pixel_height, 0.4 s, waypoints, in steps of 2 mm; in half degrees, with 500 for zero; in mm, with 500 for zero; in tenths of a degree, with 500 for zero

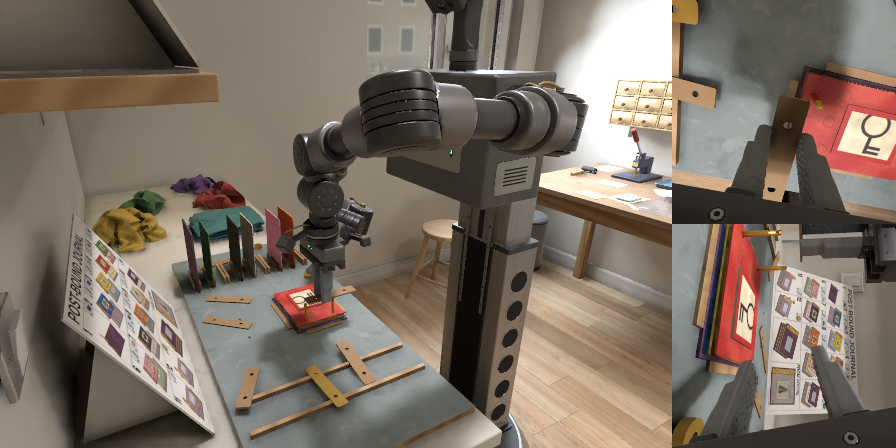R -63 468 950, -45 11 -88, 13 -97 -19, 46. L -33 449 767, 0 100 0, -47 0 88, 23. Base. Camera 1371, 0 36 93, 100 1 0

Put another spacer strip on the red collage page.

R308234487504483526500 L311293454500501501477 B500500500
